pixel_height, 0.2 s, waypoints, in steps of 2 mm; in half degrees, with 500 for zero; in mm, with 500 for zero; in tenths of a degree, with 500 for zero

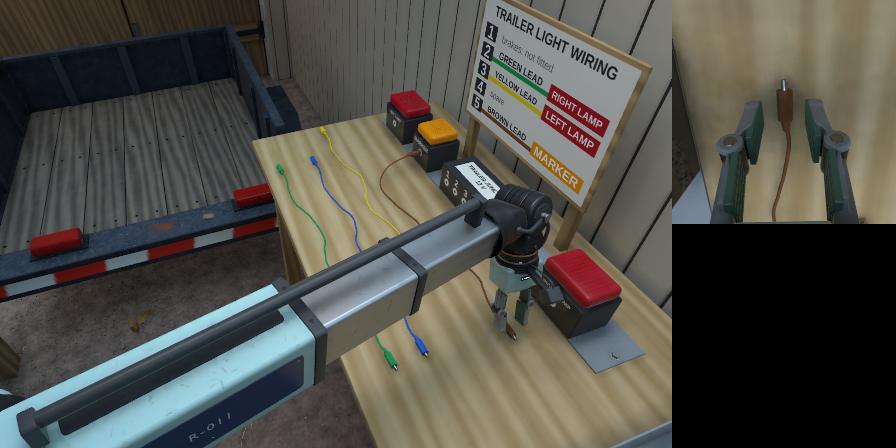R 302 708 492, 8 97 -24, -95 0 -32, 34. Base. Camera 1592, -2 68 73, 100 3 0

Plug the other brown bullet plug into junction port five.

R508323435 B500500500
